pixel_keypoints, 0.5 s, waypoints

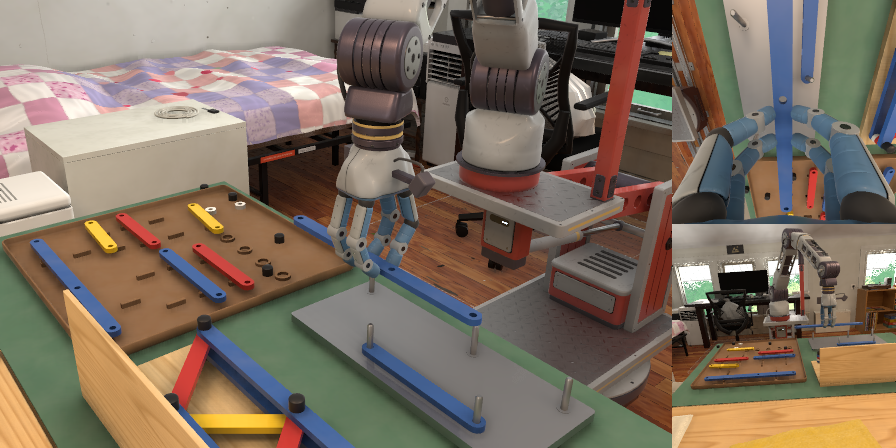R 46 42 849, -1 91 41, -78 25 -57, 15, tips 18 -16 146, 18 15 147, -18 15 146, -18 -16 146. Base. Camera 508, 1 -91 -42

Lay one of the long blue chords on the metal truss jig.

R621452472618585469607592478t500511496i500484494m500485494r500515494
